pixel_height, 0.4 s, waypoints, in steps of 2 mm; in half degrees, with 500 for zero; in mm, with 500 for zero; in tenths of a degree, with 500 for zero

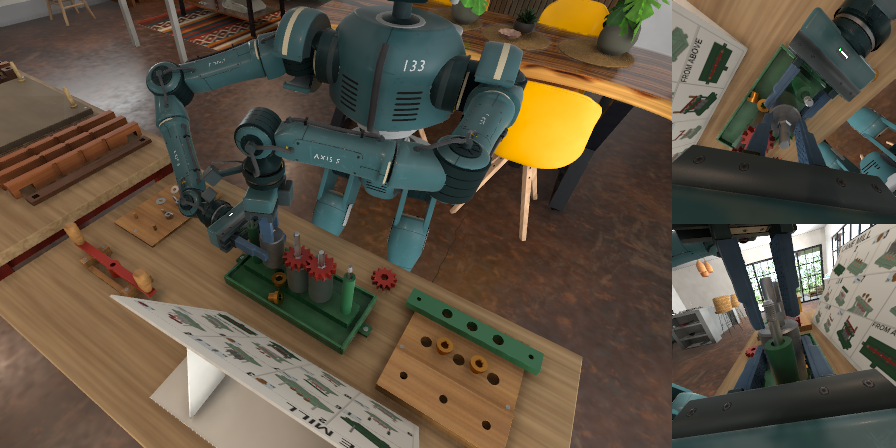R -104 564 483, 85 1 -53, -53 -1 -85, 47. L -102 513 481, 0 100 -1, 11 1 99, 32. Base. Camera 1475, 3 72 70, 100 -5 0

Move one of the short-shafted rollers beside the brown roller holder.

R271244456500500499490 L270229479 B500500500
